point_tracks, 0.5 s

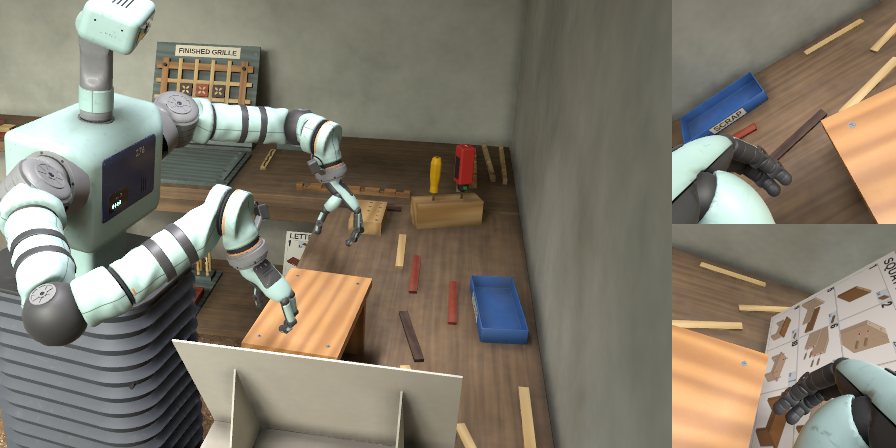R -104 148 1278, -12 69 72, 76 53 -38, 46, tips 13 9 105, 18 66 106, 3 69 105. L -3 23 1591, -37 92 16, -93 -35 -13, 55, tips 13 -5 105, 18 -73 106, 3 -73 105. Base. Camera 893, 2 -91 -41
0: (276.9, 265.4, 1.192)
1: (258.1, 300.8, 1.291)
2: (287.0, 323.6, 1.266)
3: (0.013, 0.009, 0.105)
4: (0.018, 0.066, 0.106)
5: (0.003, 0.069, 0.105)
10: (355.0, 180.2, 1.572)
11: (316.5, 227.7, 1.586)
12: (350.3, 240.3, 1.595)
13: (0.013, -0.005, 0.105)
14: (0.018, -0.073, 0.106)
15: (0.003, -0.073, 0.105)
base: (0.000, 0.000, 0.000)

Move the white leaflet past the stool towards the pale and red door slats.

0: (283.5, 230.0, 1.096)
1: (272.6, 267.2, 1.201)
2: (290.7, 292.9, 1.172)
3: (0.013, 0.017, 0.103)
4: (0.018, 0.060, 0.105)
5: (0.003, 0.062, 0.105)
10: (377.0, 152.6, 1.660)
11: (340.4, 197.8, 1.674)
12: (372.2, 209.9, 1.685)
14: (0.018, -0.073, 0.105)
